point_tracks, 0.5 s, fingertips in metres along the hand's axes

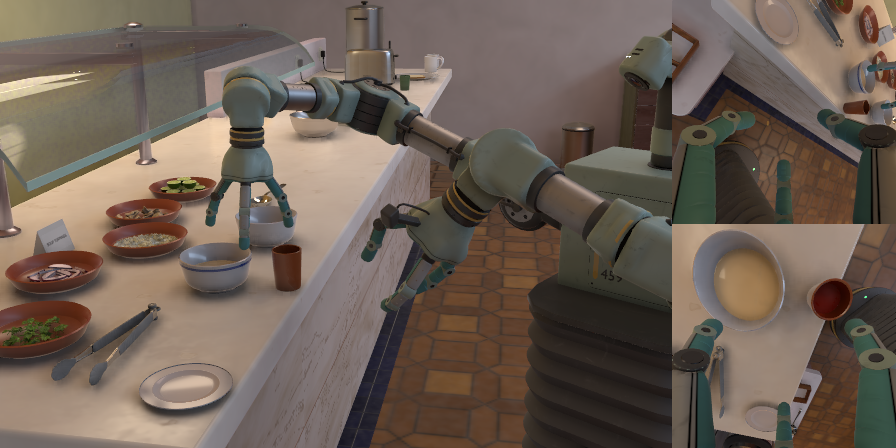R -158 5 1389, -3 95 31, 88 17 -44, 142, tips 0 -82 147, 71 41 147, -71 41 147. L 80 79 1073, -52 64 56, -63 -73 26, 78, tips 0 50 147, 39 -23 146, -39 -23 146. Camera 557, -2 -95 -30
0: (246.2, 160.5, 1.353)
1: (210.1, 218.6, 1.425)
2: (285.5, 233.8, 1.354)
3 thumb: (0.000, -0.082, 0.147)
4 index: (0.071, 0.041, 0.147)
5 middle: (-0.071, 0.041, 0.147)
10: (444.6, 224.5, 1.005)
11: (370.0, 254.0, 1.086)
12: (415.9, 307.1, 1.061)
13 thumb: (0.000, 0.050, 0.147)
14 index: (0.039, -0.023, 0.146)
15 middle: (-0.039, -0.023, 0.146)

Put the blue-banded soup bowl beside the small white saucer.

0: (220.8, 159.7, 1.413)
1: (181.9, 215.7, 1.475)
2: (259.6, 229.2, 1.425)
10: (397.8, 276.6, 1.056)
11: (317.7, 270.1, 1.123)
12: (345.5, 330.6, 1.126)
13 thumb: (0.000, 0.047, 0.147)
14 index: (0.041, -0.023, 0.147)
15 middle: (-0.041, -0.023, 0.147)
